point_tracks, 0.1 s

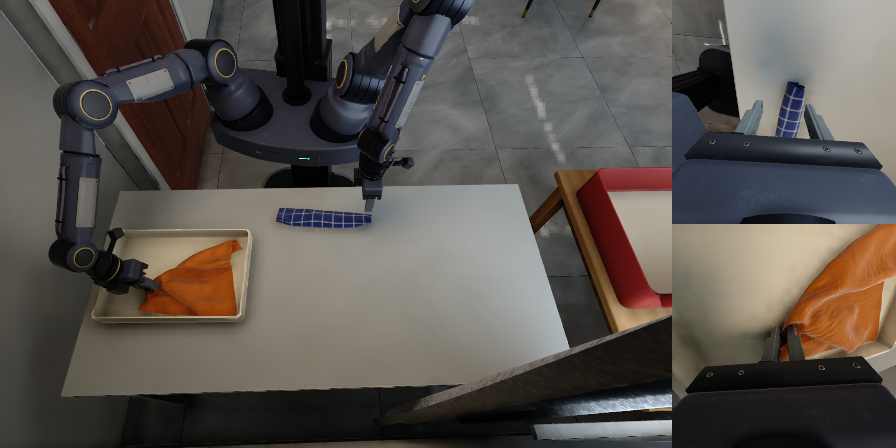R -484 163 997, 33 44 83, 94 -19 -27, 10. L 88 -74 1058, -2 48 88, 2 88 -48, 60. Base. Camera 986, 1 -48 -88
0: (112.1, 269.8, 0.897)
1: (144.9, 286.5, 1.001)
2: (154.2, 284.8, 0.993)
10: (371.2, 170.0, 0.953)
11: (367.8, 208.6, 1.039)
12: (366.0, 184.3, 1.077)
base: (0.000, 0.000, 0.000)

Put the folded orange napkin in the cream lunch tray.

0: (111.9, 270.0, 0.898)
1: (142.3, 287.0, 1.004)
2: (156.3, 284.5, 0.992)
10: (371.3, 170.1, 0.953)
11: (367.9, 208.6, 1.039)
12: (366.1, 184.3, 1.077)
